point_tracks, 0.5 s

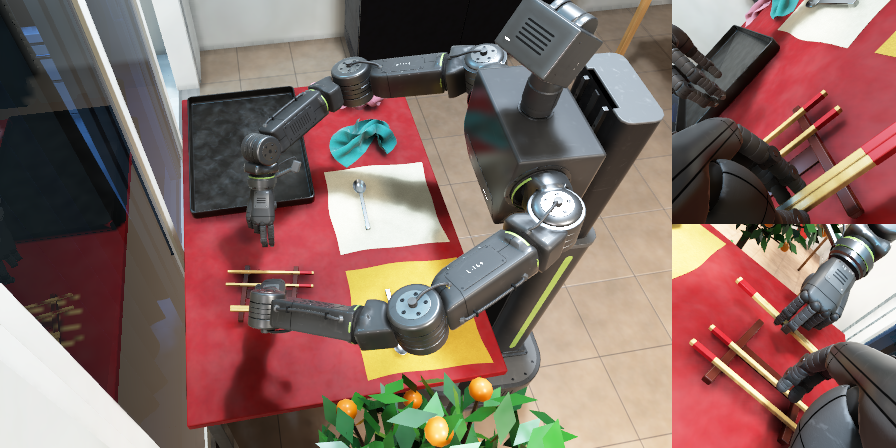R -157 16 1304, 0 59 81, -2 81 -59, 58, tips 13 5 105, 20 75 105, 5 75 105, -8 34 56, -18 33 50. L -127 187 1235, -1 59 80, 7 80 -59, 9, tips 12 -25 105, 21 -46 106, 6 -47 105, -8 -36 47, -18 -35 43. Base. Camera 1161, 1 -59 -81
0: (264.1, 198.1, 1.207)
1: (270.7, 216.6, 1.327)
2: (267.7, 243.1, 1.281)
3: (0.013, 0.005, 0.105)
4: (0.020, 0.075, 0.105)
5: (0.005, 0.075, 0.105)
6: (-0.008, 0.034, 0.056)
7: (-0.018, 0.033, 0.050)
10: (274.5, 278.5, 1.138)
11: (278.7, 311.5, 1.226)
12: (278.6, 299.9, 1.244)
13: (0.012, -0.025, 0.105)
14: (0.021, -0.046, 0.106)
15: (0.006, -0.047, 0.105)
16: (-0.008, -0.036, 0.047)
17: (-0.018, -0.035, 0.043)
base: (0.000, 0.000, 0.000)

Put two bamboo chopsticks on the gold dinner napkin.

0: (263.5, 209.2, 1.202)
1: (270.2, 226.9, 1.322)
2: (267.2, 253.8, 1.276)
3: (0.013, 0.004, 0.105)
5: (0.005, 0.074, 0.105)
6: (-0.008, 0.033, 0.056)
7: (-0.017, 0.032, 0.050)
10: (289.4, 287.4, 1.122)
11: (292.8, 318.3, 1.213)
12: (291.6, 310.3, 1.224)
13: (0.015, -0.041, 0.100)
14: (0.019, -0.038, 0.103)
15: (0.005, -0.041, 0.102)
base: (0.000, 0.000, -0.001)
